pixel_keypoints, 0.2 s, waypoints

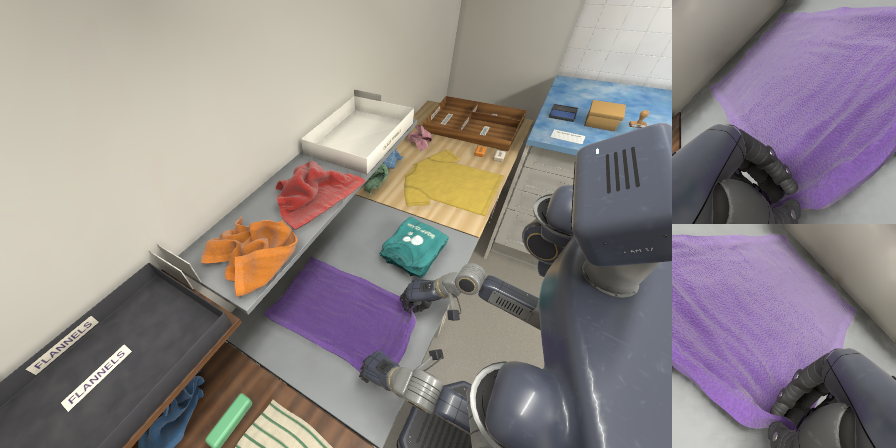R 248 273 1059, -1 68 73, -95 -23 19, 2, tips 16 43 122, 21 60 125, 4 61 124, -13 57 122, -28 59 109. L 124 420 927, 2 65 76, 68 55 -48, 4, tips 16 -42 122, 21 -60 125, 4 -61 125, -12 -57 121, -27 -59 109. Base. Camera 978, -8 -70 -71

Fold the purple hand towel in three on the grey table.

R583594497578625498574623497t500506498i500494498m500498499r500500500l500500500 L546699497544723499541717495t500493498i500506498m500503499r500501500l500500500 B500500500
